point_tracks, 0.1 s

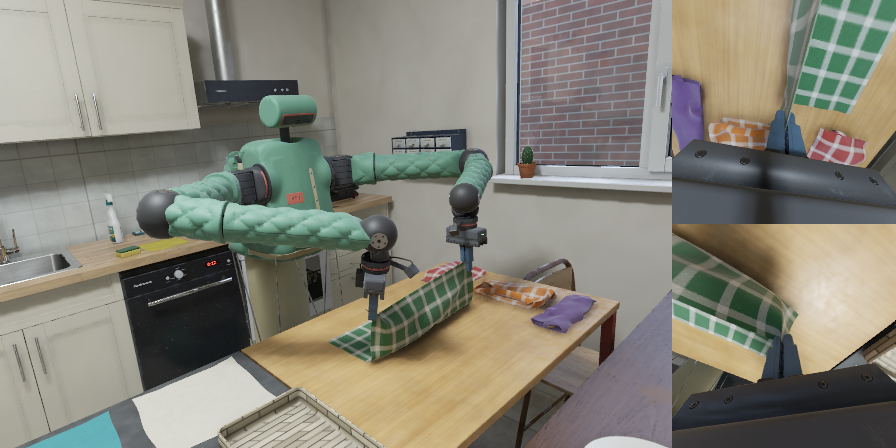R 89 217 1026, -3 94 35, -12 35 -93, 2. L 392 127 1269, 10 97 21, -62 -10 78, 2. Base. Camera 707, -8 -97 -23
0: (374.6, 268.4, 0.984)
1: (371.9, 310.6, 1.036)
2: (371.6, 315.6, 1.015)
10: (464.7, 226.6, 1.244)
11: (463.2, 265.0, 1.278)
12: (469.5, 266.3, 1.261)
base: (0.000, 0.000, 0.000)

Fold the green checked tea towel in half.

0: (368.1, 266.8, 1.000)
1: (367.1, 309.6, 1.048)
2: (366.8, 313.8, 1.029)
10: (457.0, 224.5, 1.265)
11: (458.1, 263.0, 1.292)
12: (463.8, 263.8, 1.275)
